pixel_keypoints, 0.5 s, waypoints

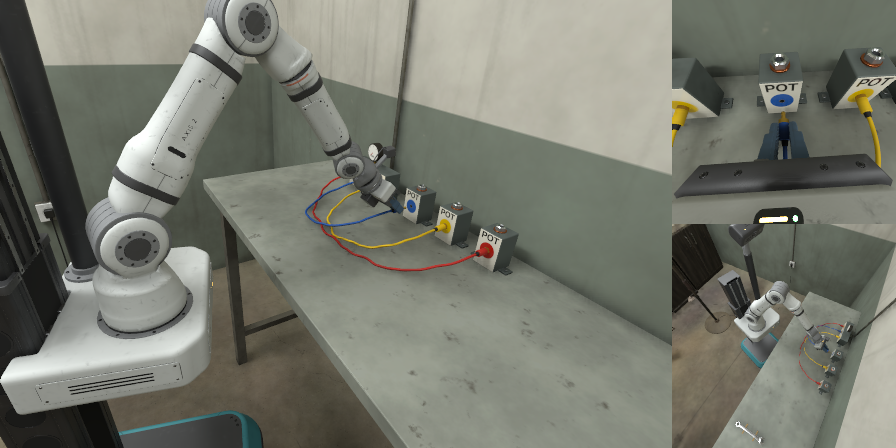R 164 -46 1033, 61 47 64, 52 38 -77, 14. Base. Camera 494, 5 -88 -47

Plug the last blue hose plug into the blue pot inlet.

R542436508562469503567474514 B500500500
